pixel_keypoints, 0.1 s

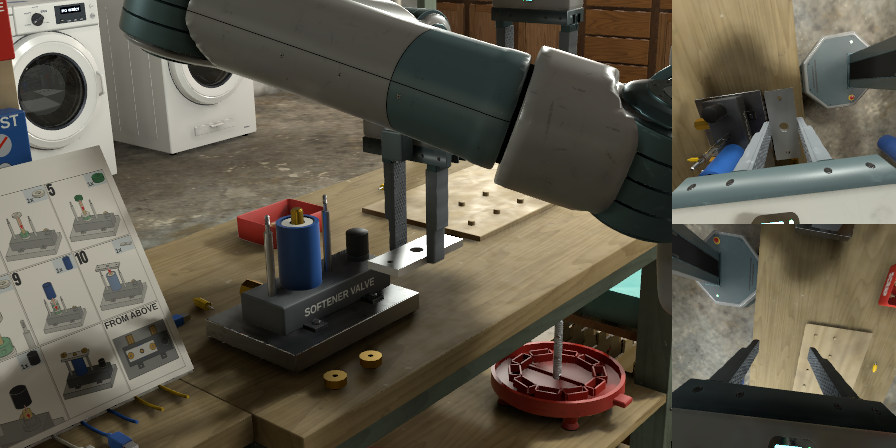R 302 -189 1428, 4 94 33, -73 -19 66, 90. L 101 29 1176, 4 94 33, 73 19 -65, 48. Base. Camera 538, -4 -94 -32

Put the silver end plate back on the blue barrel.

R698195500728320500665308500 L554318488574465491538453485 B500500500
